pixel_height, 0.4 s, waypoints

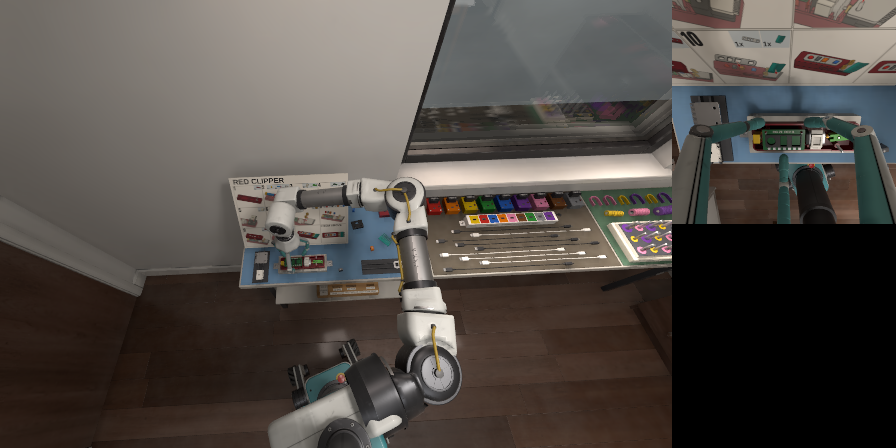R -164 973 397, 0 100 -2, 89 0 -46, 67, tips 0 -40 199, 35 21 199, -34 19 199. Base. Head -22 60. Camera 1014, 0 87 49, 100 0 0

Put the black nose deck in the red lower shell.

R292256062500500500501t500500500i499500500m500500500 B500500500
